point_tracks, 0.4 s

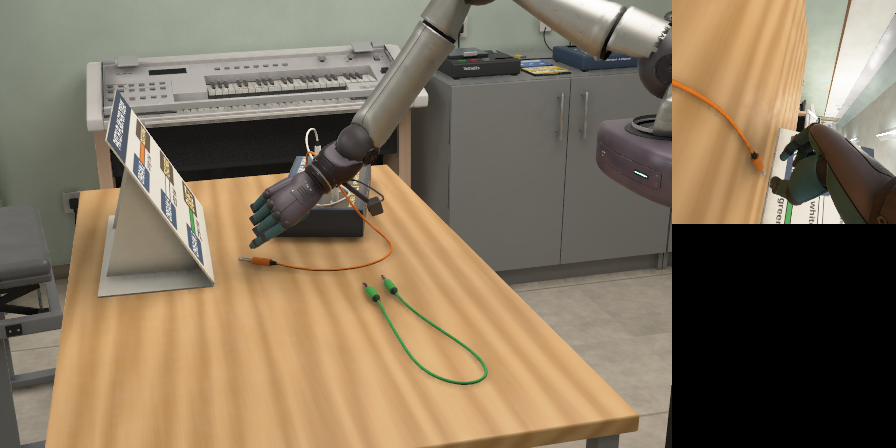R -131 26 1619, -66 56 50, -39 32 -87, 14, tips 15 26 125, 15 67 126, 6 43 74, -10 41 66, -21 39 59. Base. Camera 615, -3 -94 -34
0: (304.3, 198.6, 1.559)
1: (264.7, 234.7, 1.634)
2: (255.8, 241.2, 1.604)
3: (0.015, 0.026, 0.125)
4: (0.015, 0.067, 0.126)
5: (0.006, 0.043, 0.074)
6: (-0.010, 0.041, 0.066)
7: (-0.021, 0.039, 0.059)
base: (0.000, 0.000, 0.000)

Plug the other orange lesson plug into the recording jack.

0: (304.2, 201.7, 1.560)
1: (264.7, 237.6, 1.635)
2: (255.7, 244.1, 1.606)
3: (0.015, 0.026, 0.124)
4: (0.015, 0.068, 0.125)
5: (0.006, 0.044, 0.074)
6: (-0.010, 0.040, 0.066)
7: (-0.022, 0.040, 0.059)
